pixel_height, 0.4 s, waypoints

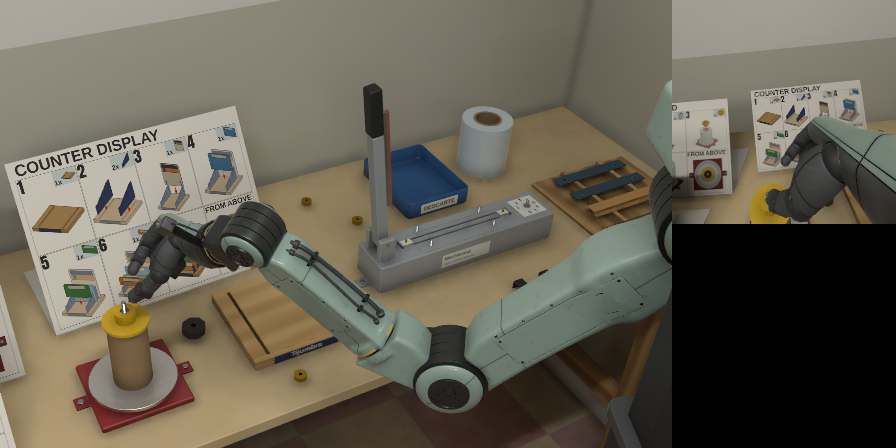R -263 894 1036, -63 77 -11, -19 -1 98, 24, tips 20 26 148, 21 86 149, 8 52 88, -13 48 78. Camera 1101, 2 60 80, 100 -4 0

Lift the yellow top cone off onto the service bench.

R125288207497522520506t500495500i499504500m500500502r500500501
